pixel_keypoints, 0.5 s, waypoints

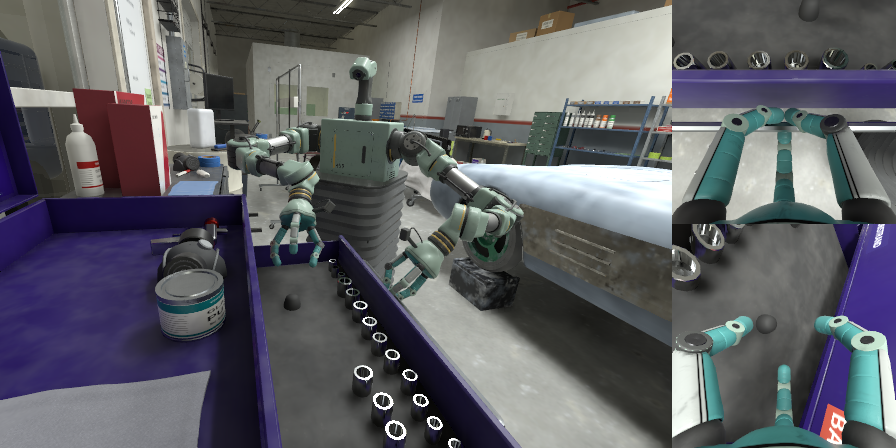R -97 77 745, -2 86 -51, -84 -29 -46, 79, tips 0 -48 147, 41 23 147, -41 24 147. L 124 158 741, -73 69 2, -56 -61 56, 7, tips 0 10 146, 9 -4 144, -14 -7 147. Camera 427, 5 -94 -33

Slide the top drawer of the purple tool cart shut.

R465428567480495583443479581t500499501i501500500m499501500 L590546499550594496555604501t500496498i498500499m508504496
